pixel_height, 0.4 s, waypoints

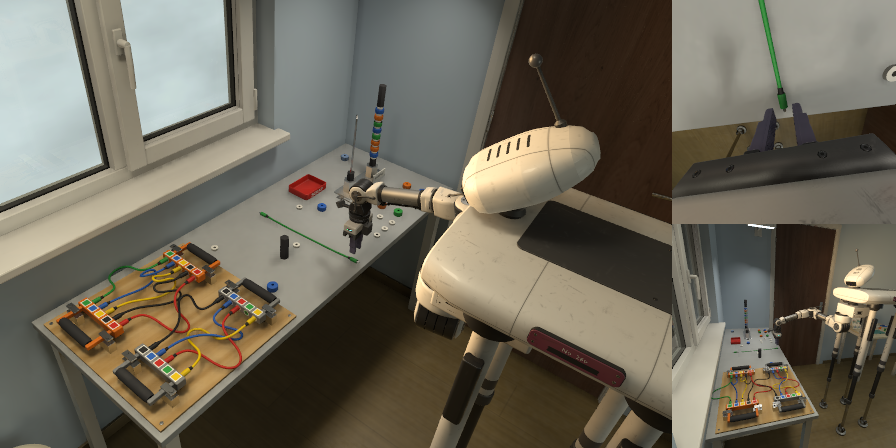R 147 1094 1349, 0 100 0, 53 0 85, 24. Base. Camera 1155, 4 60 80, 100 -7 0

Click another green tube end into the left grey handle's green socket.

R352258010500505500500 B500500500
